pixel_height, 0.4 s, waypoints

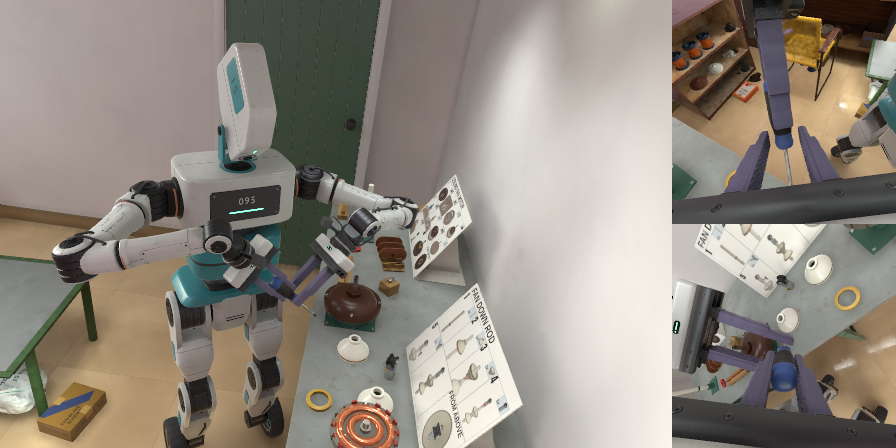R -43 768 1020, 58 75 33, -55 65 -52, 29. L -19 790 1034, -62 71 -35, -49 0 87, 44. Base. Camera 1024, 5 48 87, 99 -11 0

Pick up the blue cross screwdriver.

R284289256500500500471 L295291241500500500511 B500500500
